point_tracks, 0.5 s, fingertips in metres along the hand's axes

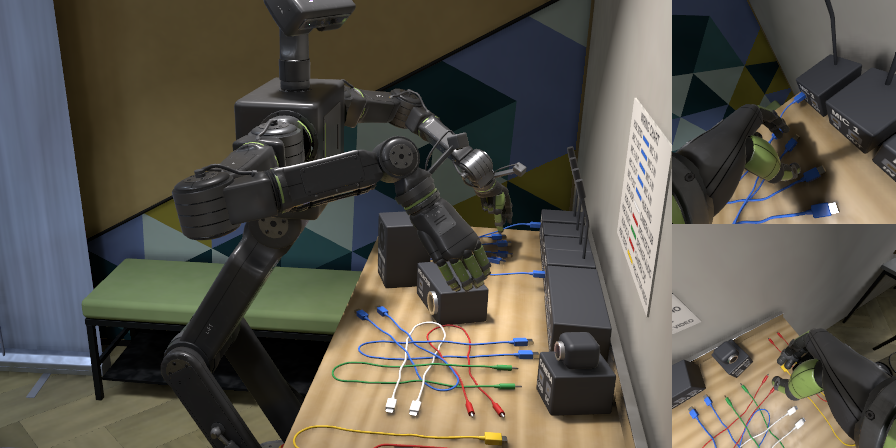R 221 72 1252, 38 65 65, 42 51 -75, 19, tips 15 30 125, 21 64 125, 4 64 125, -12 65 122, -27 67 109. L 443 -3 2058, 22 93 30, -39 37 -84, 50, tips 15 -13 125, 24 -80 126, 7 -77 126, -10 -40 66, -21 -39 60. Base. Camera 794, 0 -94 -35
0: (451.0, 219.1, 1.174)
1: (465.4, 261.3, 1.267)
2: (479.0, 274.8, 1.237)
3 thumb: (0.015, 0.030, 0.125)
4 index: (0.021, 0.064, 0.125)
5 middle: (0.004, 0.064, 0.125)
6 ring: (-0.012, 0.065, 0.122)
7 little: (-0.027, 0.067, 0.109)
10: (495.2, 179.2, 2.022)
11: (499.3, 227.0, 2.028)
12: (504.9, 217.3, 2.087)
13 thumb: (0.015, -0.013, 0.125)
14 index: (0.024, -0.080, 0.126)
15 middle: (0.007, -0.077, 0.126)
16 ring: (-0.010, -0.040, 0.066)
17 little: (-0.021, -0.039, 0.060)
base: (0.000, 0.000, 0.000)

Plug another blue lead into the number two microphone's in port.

0: (450.9, 219.2, 1.173)
1: (465.2, 261.4, 1.267)
2: (478.9, 275.0, 1.237)
7 little: (-0.028, 0.067, 0.109)
10: (483.4, 189.7, 1.957)
11: (483.8, 236.3, 1.984)
12: (487.8, 232.2, 2.008)
13 thumb: (0.017, -0.044, 0.118)
14 index: (0.023, -0.057, 0.122)
15 middle: (0.005, -0.056, 0.121)
16 ring: (-0.010, -0.040, 0.064)
17 little: (-0.021, -0.039, 0.058)
